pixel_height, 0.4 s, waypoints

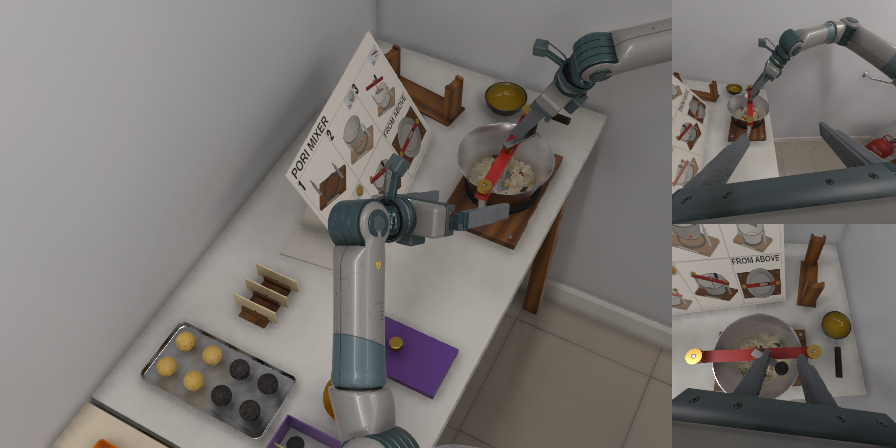R 315 1283 1229, -32 91 27, 64 0 76, 50. L 152 1116 891, 67 52 53, 74 -39 -55, 128. Base. Camera 1448, -4 79 61, 100 5 0

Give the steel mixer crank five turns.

R546100247 L466204334
